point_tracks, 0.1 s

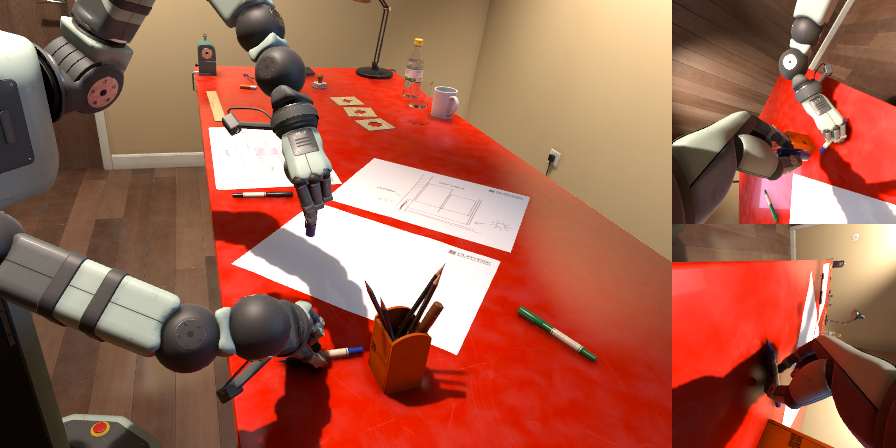R -25 183 711, 53 64 55, -26 -50 83, 9, tips 13 24 104, 13 54 105, 5 37 62, -8 34 55. L -35 -11 690, 15 86 49, -28 -43 85, 3, tips 13 -29 104, 13 -50 105, 6 -38 52, -8 -37 46. Camera 525, 7 -86 -50
0: (266.2, 304.7, 0.644)
1: (319.6, 358.9, 0.698)
2: (314.9, 344.3, 0.723)
3: (0.013, 0.024, 0.104)
4: (0.013, 0.054, 0.105)
5: (0.005, 0.037, 0.062)
6: (-0.008, 0.034, 0.055)
10: (293.2, 132.4, 0.632)
11: (307.4, 211.6, 0.700)
12: (311.4, 218.4, 0.681)
13: (0.013, -0.029, 0.104)
14: (0.013, -0.050, 0.105)
15: (0.006, -0.038, 0.052)
16: (-0.008, -0.037, 0.046)

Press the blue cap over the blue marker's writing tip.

0: (265.8, 307.5, 0.648)
1: (319.5, 362.2, 0.700)
2: (314.1, 345.6, 0.727)
3: (0.013, 0.021, 0.104)
4: (0.013, 0.057, 0.105)
5: (0.005, 0.037, 0.063)
6: (-0.009, 0.034, 0.056)
10: (293.3, 132.4, 0.632)
11: (307.7, 211.9, 0.699)
12: (311.2, 218.0, 0.682)
13: (0.014, -0.040, 0.100)
14: (0.015, -0.039, 0.101)
